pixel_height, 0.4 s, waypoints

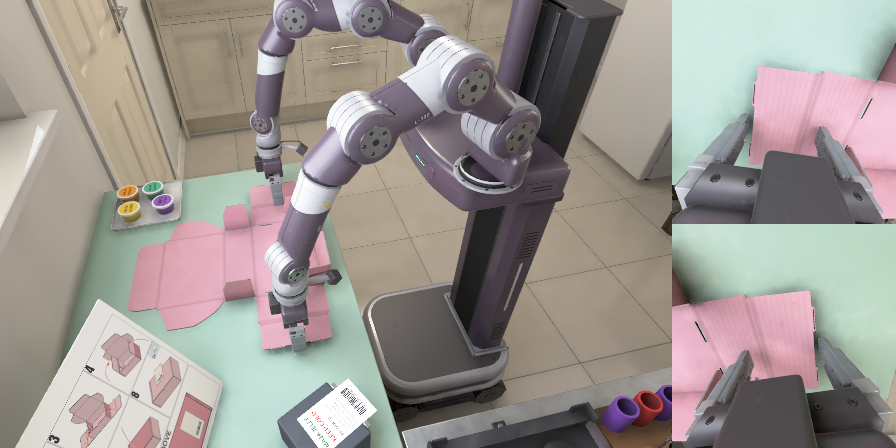R -198 809 1015, 2 100 -8, -20 8 98, 94. L -112 810 557, -3 100 9, -18 -9 98, 94. Base. Camera 833, -2 68 73, 100 3 0

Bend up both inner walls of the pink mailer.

R276193020500500500500 L295321019 B500500500
